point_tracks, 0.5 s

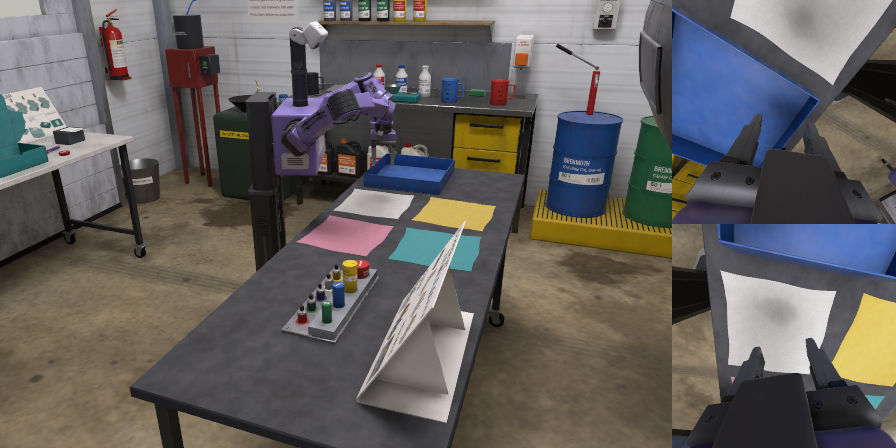R 187 -246 2188, 2 91 40, 100 -1 -4, 60. L 193 -318 2353, 1 91 41, -100 0 3, 61. Base. Camera 817, -2 -92 -40
0: (382.5, 131.1, 2.140)
1: (371.9, 161.0, 2.190)
2: (392.3, 160.8, 2.187)
10: (380.8, 120.4, 2.304)
11: (370.7, 148.3, 2.355)
12: (389.7, 148.2, 2.352)
base: (0.000, 0.000, 0.000)

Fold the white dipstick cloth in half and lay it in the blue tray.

10: (380.7, 120.4, 2.304)
11: (370.7, 148.3, 2.355)
12: (389.7, 148.2, 2.352)
base: (0.000, 0.000, -0.213)
